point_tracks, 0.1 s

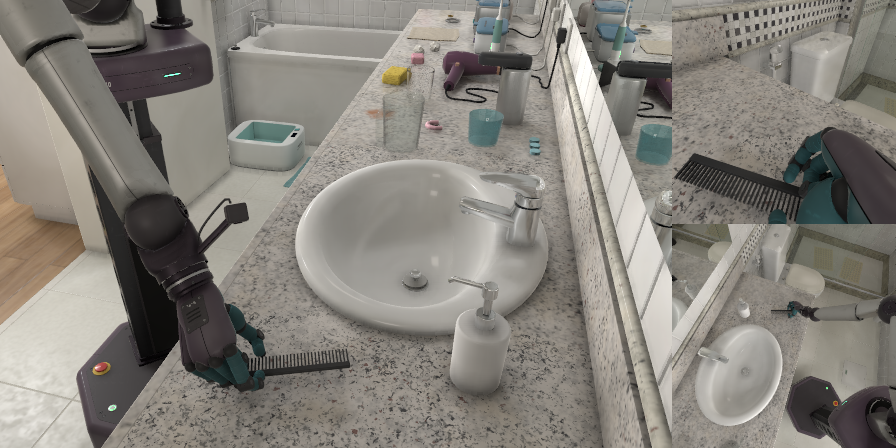R -93 190 713, 55 68 49, 9 54 -84, 18, tips 17 20 107, 18 63 108, 6 44 67, -10 41 60, -21 40 55. Camera 1425, -1 -84 -54
0: (200.0, 315.0, 0.654)
1: (262.5, 359.8, 0.729)
2: (262.0, 382.3, 0.697)
3: (0.017, 0.020, 0.107)
4: (0.018, 0.063, 0.108)
5: (0.006, 0.044, 0.067)
6: (-0.010, 0.041, 0.060)
7: (-0.021, 0.040, 0.055)

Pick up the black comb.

0: (217.0, 308.9, 0.653)
1: (274.6, 351.0, 0.733)
2: (278.5, 363.5, 0.714)
3: (0.018, 0.023, 0.106)
4: (0.018, 0.059, 0.106)
6: (-0.011, 0.041, 0.059)
7: (-0.021, 0.040, 0.054)
